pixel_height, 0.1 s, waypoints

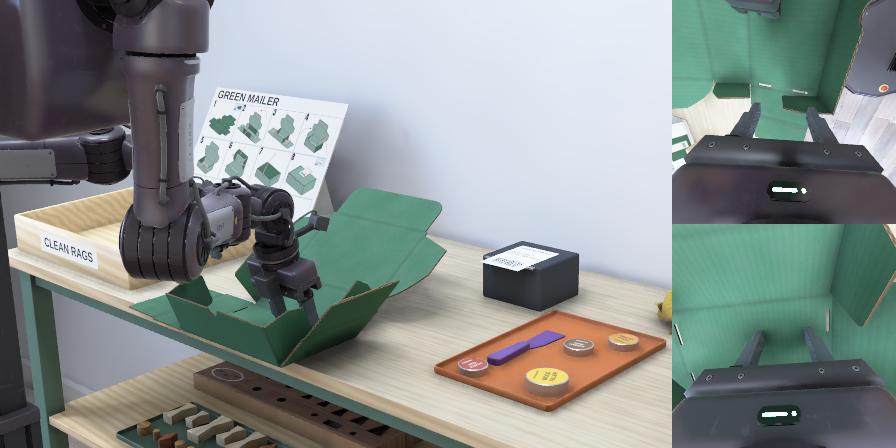R -82 614 1599, 18 97 17, 70 0 -72, 59. L -241 528 1671, 22 95 21, -67 30 -68, 66. Base. Camera 631, -1 27 96, 100 4 0

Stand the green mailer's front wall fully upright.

R296334005499500501501 L213263094500498499499 B500500500
